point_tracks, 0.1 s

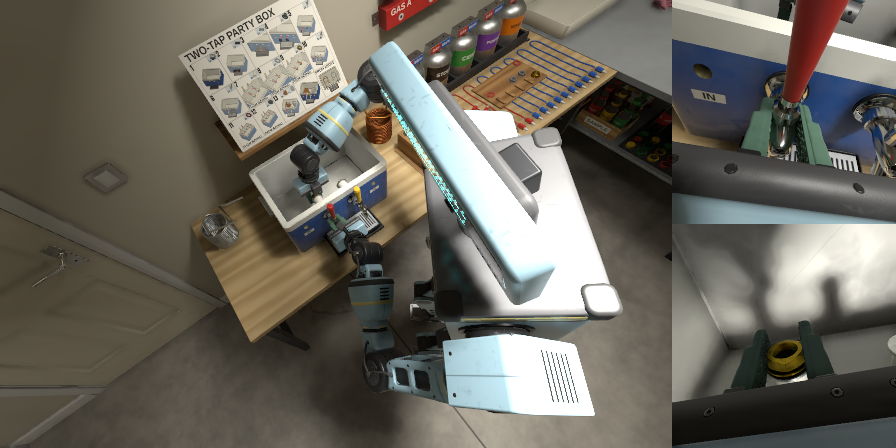R -75 -97 1133, 10 49 87, 84 -51 20, 30. L -5 -12 1055, -46 -47 75, 82 -55 16, 23. Base. Camera 1079, -16 -46 -87
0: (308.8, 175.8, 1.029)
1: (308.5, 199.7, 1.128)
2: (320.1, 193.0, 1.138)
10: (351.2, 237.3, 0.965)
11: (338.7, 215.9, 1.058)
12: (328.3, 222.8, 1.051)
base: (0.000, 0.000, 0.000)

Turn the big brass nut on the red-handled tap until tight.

0: (299.4, 182.5, 1.026)
1: (313.1, 197.4, 1.133)
2: (317.2, 193.8, 1.131)
10: (350.7, 237.4, 0.965)
11: (335.8, 217.7, 1.057)
12: (330.8, 220.9, 1.054)
